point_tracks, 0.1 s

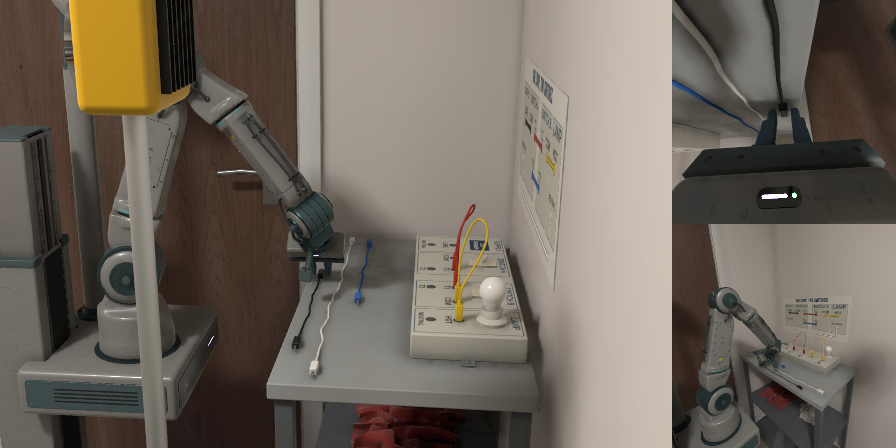R -32 92 1776, 7 49 87, -99 -3 10, 20. Base. Camera 1482, 0 -96 -29
0: (314.5, 240.0, 1.672)
1: (329.3, 267.9, 1.774)
2: (310.3, 267.1, 1.778)
base: (0.000, 0.000, 0.000)

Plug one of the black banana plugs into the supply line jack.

0: (314.3, 241.7, 1.674)
1: (329.1, 269.4, 1.776)
2: (310.1, 268.6, 1.780)
